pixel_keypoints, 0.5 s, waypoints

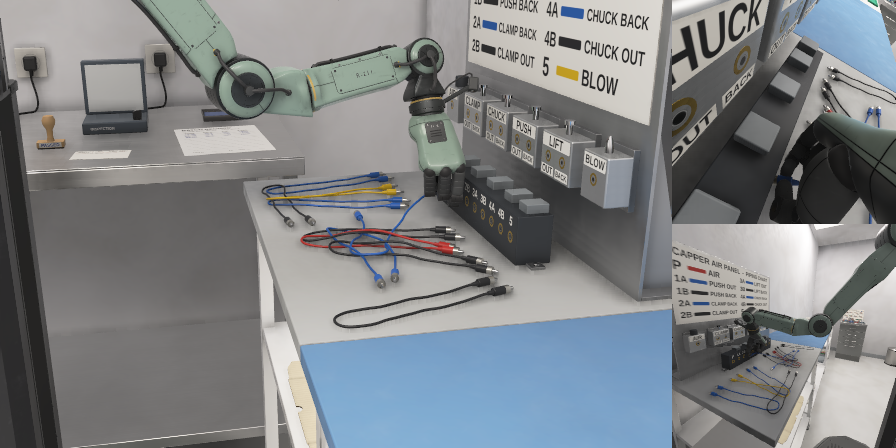R 208 -45 1526, 9 80 60, 13 59 -80, 0, tips 22 43 129, 24 68 132, 8 54 75, -14 52 67. Base. Camera 477, -1 -95 -32

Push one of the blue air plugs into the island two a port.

R616380502615457502618466502t503522486i505478484m500501499r500500500 B500500500
